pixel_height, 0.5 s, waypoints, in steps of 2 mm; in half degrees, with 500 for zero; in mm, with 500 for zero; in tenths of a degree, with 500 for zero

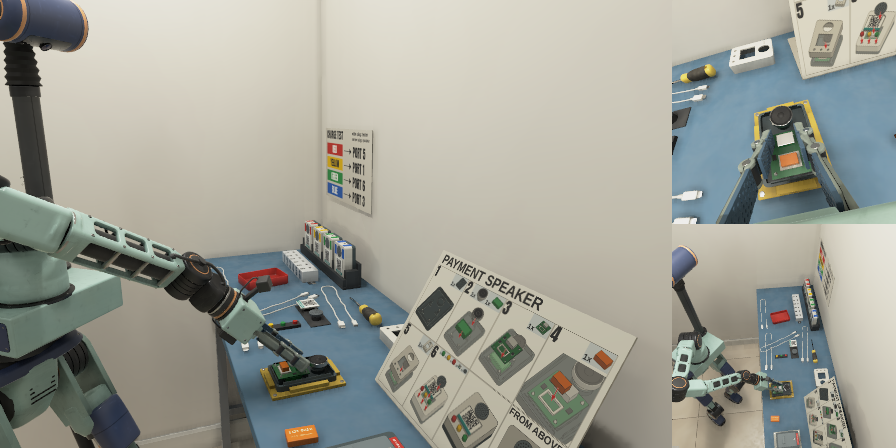R -83 474 880, 66 70 26, 37 0 -93, 34. Base. Camera 1348, 0 22 98, 100 0 0

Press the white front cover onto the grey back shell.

R314333457500500499517
